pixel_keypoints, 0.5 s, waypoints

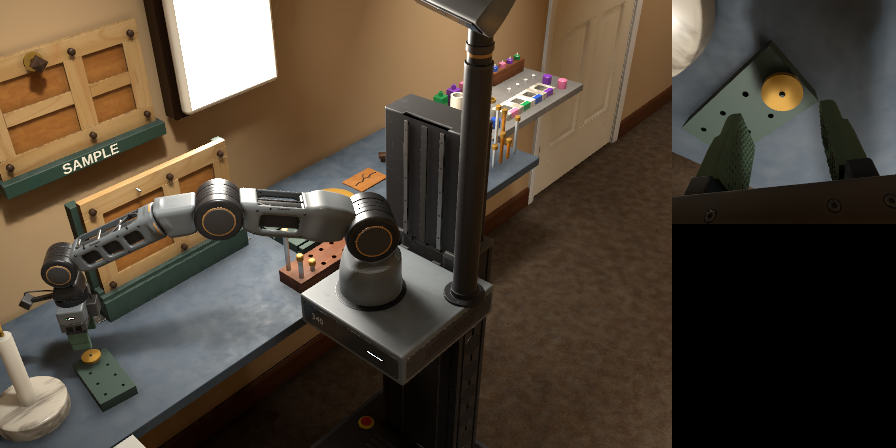R -544 238 1568, 5 83 56, -14 -55 83, 54. Base. Camera 1964, -5 -83 -56

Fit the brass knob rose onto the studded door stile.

R242629519252709519257674518 B500500500
